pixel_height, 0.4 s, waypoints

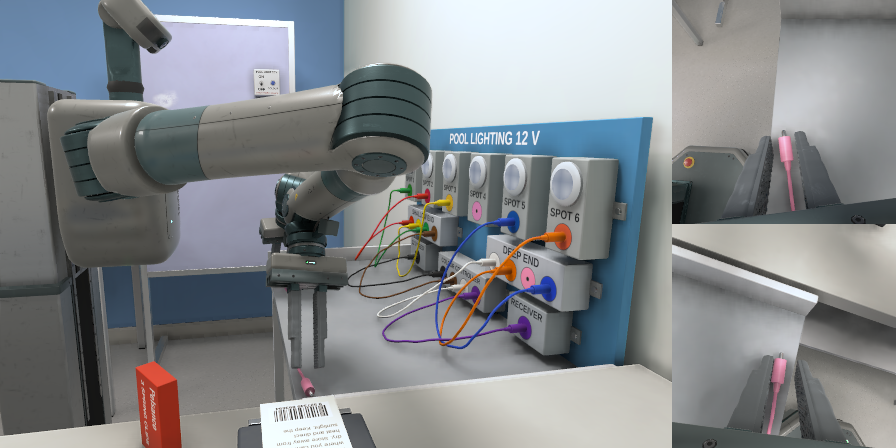R -44 338 665, 3 85 -52, -94 -15 -31, 25. L -149 341 1189, -19 87 46, 92 -1 38, 26. Base. Camera 388, 0 18 98, 100 0 0

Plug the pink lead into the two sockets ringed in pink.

R307377020500500503500 L280280016500501500500 B500500500
